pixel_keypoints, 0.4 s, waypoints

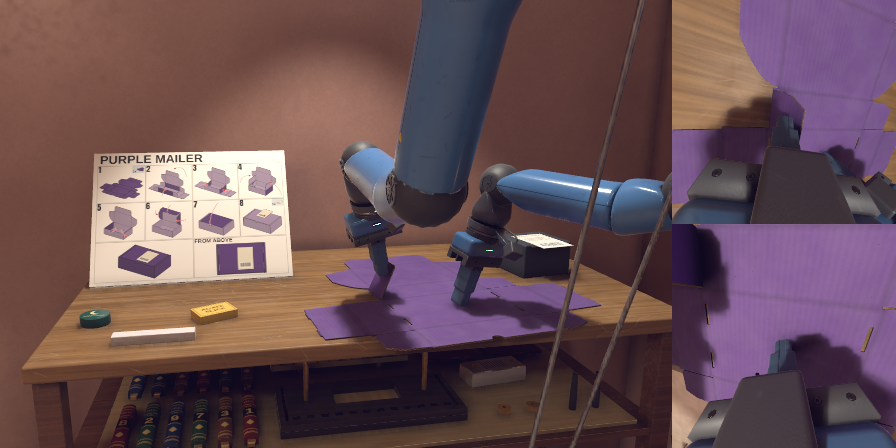R 233 138 1094, -27 93 26, 81 7 58, 0. L 87 84 1137, 18 87 46, 94 -29 19, 0. Base. Camera 380, 0 -98 -21

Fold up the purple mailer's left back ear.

R643532502618620502625620502 L548509517563583517550590516 B500500500
